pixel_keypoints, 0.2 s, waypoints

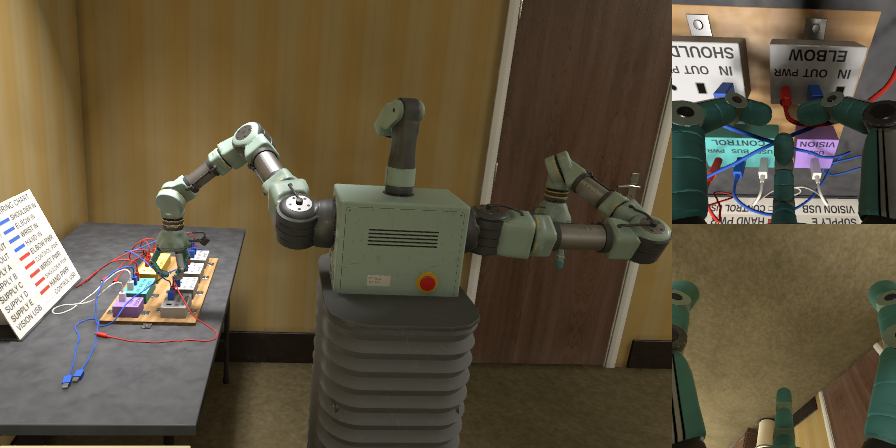R 577 81 1487, -7 96 27, -9 -28 96, 142, tips 0 -82 147, 71 41 147, -71 41 147. L -474 155 1577, -7 96 27, 60 26 -76, 25, tips 0 20 132, 17 -10 132, -18 -10 133. Base. Camera 719, 7 -96 -27

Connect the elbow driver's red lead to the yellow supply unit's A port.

R714480500 L338494491341557489334549493t500500500i500500500m500500500 B500500500
